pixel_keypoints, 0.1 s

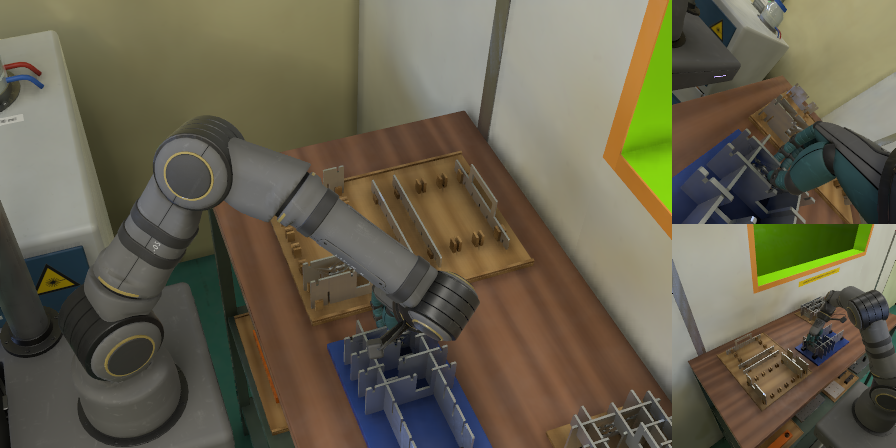R 70 141 1172, -2 65 76, -34 -72 61, 10, tips 13 28 104, 18 51 105, 3 51 105. Base. Camera 1015, 0 -69 -72

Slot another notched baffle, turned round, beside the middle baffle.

R555552488554650488545620490t500500500i500500500m500500500 B500500500
